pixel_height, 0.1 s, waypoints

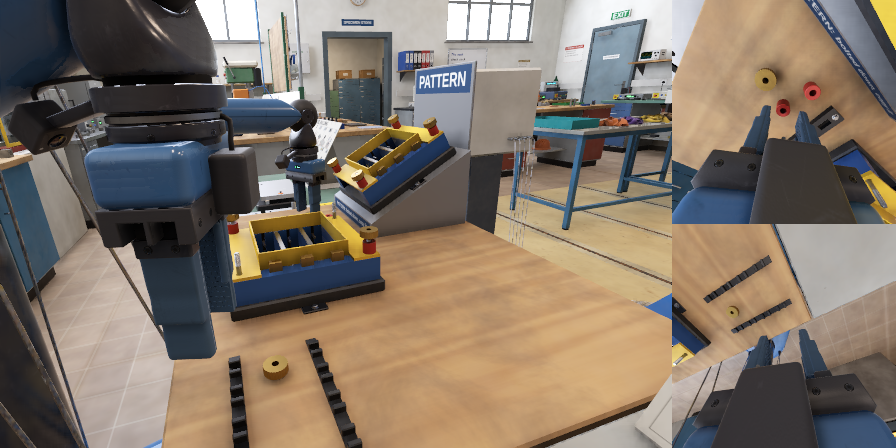R -99 143 217, 0 100 0, 1 0 -100, 42. L -82 267 877, 0 100 0, 76 0 -65, 38. Base. Camera 313, -1 34 94, 100 4 0

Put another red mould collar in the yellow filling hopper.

R204314170500499499500 L307206046500500499500 B500500500
